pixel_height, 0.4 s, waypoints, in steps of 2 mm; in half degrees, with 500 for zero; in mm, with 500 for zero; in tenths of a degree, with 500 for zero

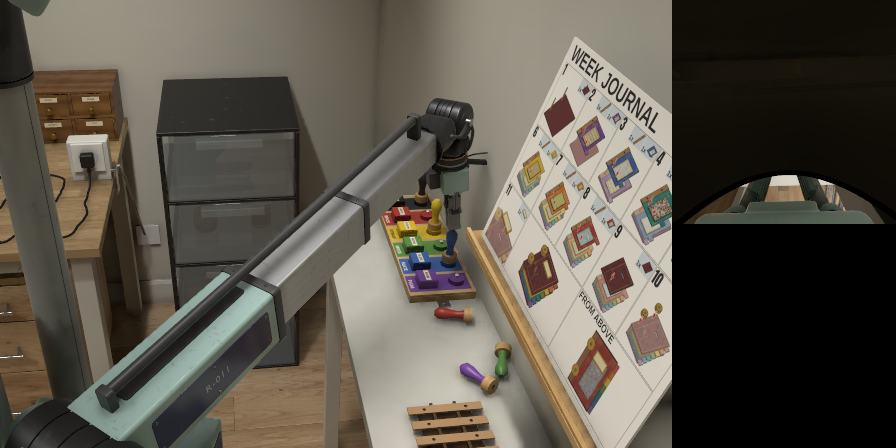R 257 812 1313, 14 99 2, 15 0 -99, 2. Base. Camera 1788, 1 53 85, 100 -3 0

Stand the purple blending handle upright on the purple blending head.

R459241490475452494532 B500500500
